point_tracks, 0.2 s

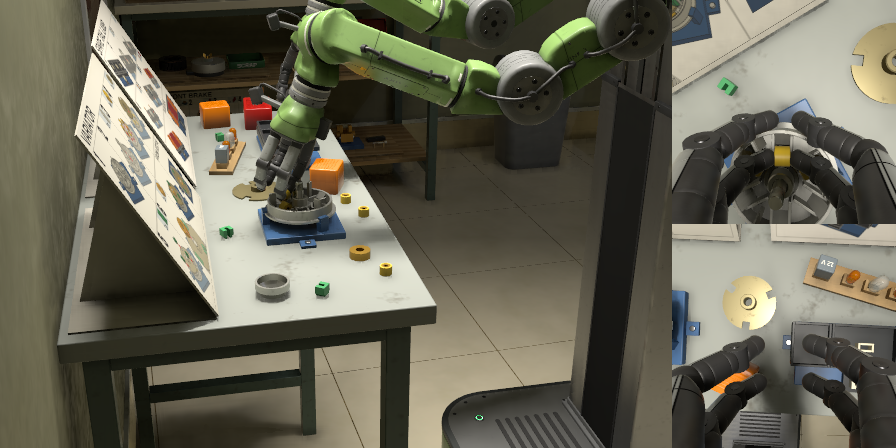R -74 -219 1647, -32 90 30, -26 -38 89, 30, tips 18 -23 146, 18 23 147, -18 23 146, -18 -23 147. L -96 -62 1480, -34 85 39, 32 -28 90, 10, tips 18 13 147, 18 -12 146, -18 -14 146, -18 12 146. Base. Camera 605, -1 -91 -40
0: (314.5, 34.5, 1.611)
1: (296.6, 103.3, 1.625)
2: (290.4, 95.9, 1.669)
3: (0.018, -0.023, 0.146)
4: (0.018, 0.023, 0.147)
5: (-0.018, 0.023, 0.146)
6: (-0.018, -0.023, 0.147)
10: (299.6, 116.1, 1.433)
11: (278.4, 181.6, 1.493)
12: (271.3, 186.1, 1.466)
13: (0.018, 0.013, 0.147)
14: (0.018, -0.012, 0.146)
15: (-0.018, -0.014, 0.146)
16: (-0.018, 0.012, 0.146)
base: (0.000, 0.000, 0.000)

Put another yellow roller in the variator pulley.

0: (314.1, 34.7, 1.611)
1: (296.3, 103.5, 1.625)
2: (290.1, 96.1, 1.668)
10: (296.9, 119.6, 1.424)
11: (278.0, 183.1, 1.492)
12: (270.9, 189.1, 1.466)
13: (0.018, 0.013, 0.146)
14: (0.018, -0.013, 0.146)
15: (-0.018, -0.009, 0.145)
16: (-0.018, 0.010, 0.145)
